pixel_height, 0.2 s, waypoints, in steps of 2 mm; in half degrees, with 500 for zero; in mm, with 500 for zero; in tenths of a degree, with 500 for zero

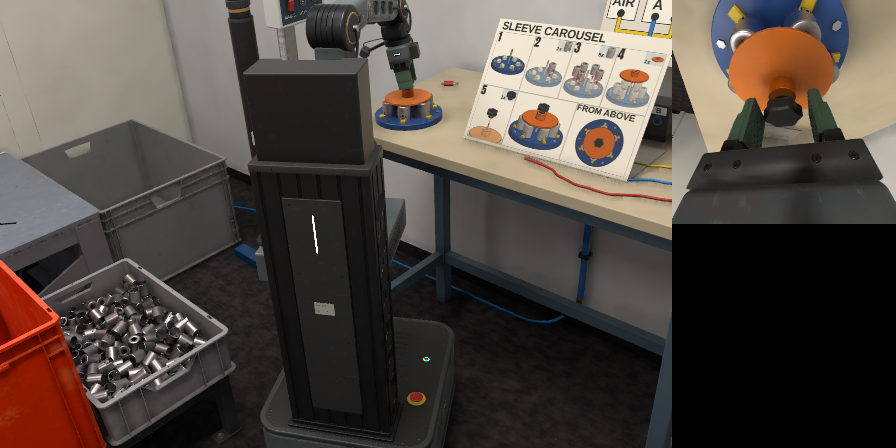R 136 587 1750, 18 98 -5, 23 0 97, 52. Base. Camera 1543, -5 50 87, 100 9 0

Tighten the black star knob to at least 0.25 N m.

R406080477501467506500 B500500500
